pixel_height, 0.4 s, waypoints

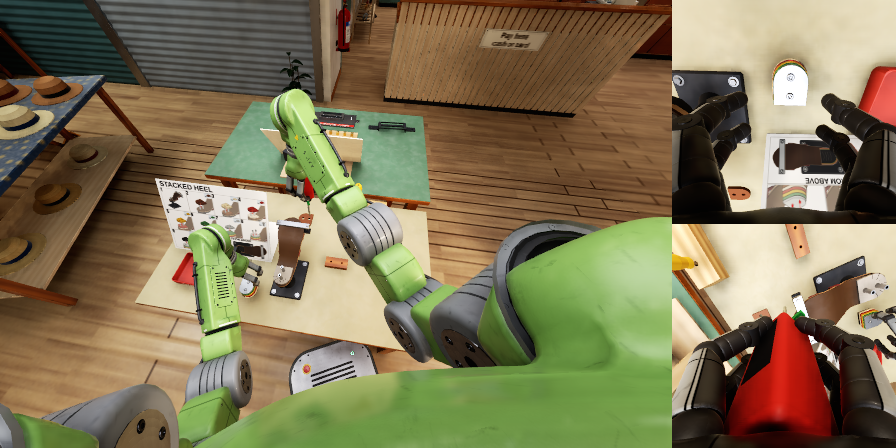R -93 528 463, 0 100 0, -50 0 -86, 20, tips 20 -18 146, 18 18 145, -18 17 145, -18 -18 145. L -314 746 266, 0 100 0, -99 0 16, 72, tips 19 44 146, 18 -44 146, -18 -44 146, -18 44 146. Base. Camera 859, 0 84 54, 100 0 0

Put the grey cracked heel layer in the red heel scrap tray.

R305190332500500500485t499522490i500468484m503469483r500532484 L253266184499500500499t500500500i500500500m500500500r500501500 B500500500
